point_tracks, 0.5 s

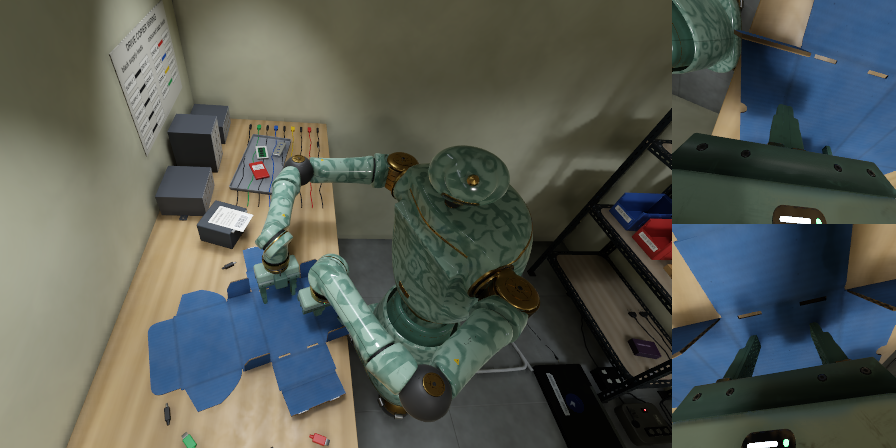R -161 199 960, -5 77 64, 91 -22 34, 70. L -49 231 906, -16 58 80, -91 22 -35, 0. Base. Camera 1714, 10 -68 -73
0: (275.4, 264.0, 0.883)
1: (262.2, 298.1, 0.944)
2: (293.1, 288.8, 0.975)
10: (322.6, 290.6, 0.810)
11: (313.0, 310.8, 0.902)
12: (320.0, 308.5, 0.909)
base: (0.000, 0.000, 0.000)

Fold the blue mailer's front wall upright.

0: (275.8, 266.5, 0.890)
1: (263.1, 300.3, 0.952)
2: (293.8, 290.6, 0.983)
10: (336.9, 298.1, 0.811)
11: (312.1, 326.1, 0.884)
12: (350.0, 312.6, 0.920)
